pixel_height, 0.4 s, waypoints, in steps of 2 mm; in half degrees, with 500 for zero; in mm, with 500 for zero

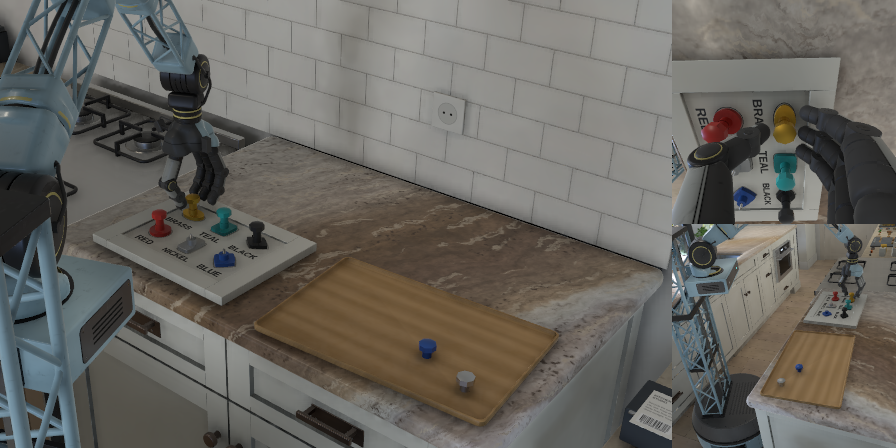R -289 928 1856, 1 100 0, 68 0 73, 37, tips 0 -31 176, 30 28 178, 0 29 178, -30 29 178. Camera 1913, 1 47 88, 100 -2 0

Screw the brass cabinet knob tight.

R192195492499402501499t500500500i500500500m500500500r500500500
